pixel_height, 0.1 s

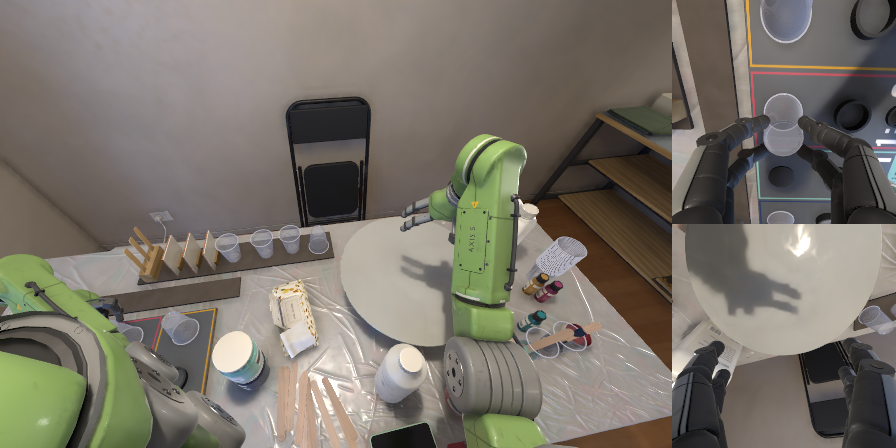R 243 473 413, 3 94 34, -99 -2 14, 126, tips 18 -74 147, 18 74 147, -18 74 147, -18 -74 147. L -584 672 231, 0 100 0, 16 0 -99, 30, tips 18 22 146, 18 -23 146, -18 -24 146, -18 23 146. Base. Camera 777, 0 75 66, 100 0 0

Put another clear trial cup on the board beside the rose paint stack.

R434223304 L106328107500500500507t500505500i500496500m500495500r500504500 B500500500
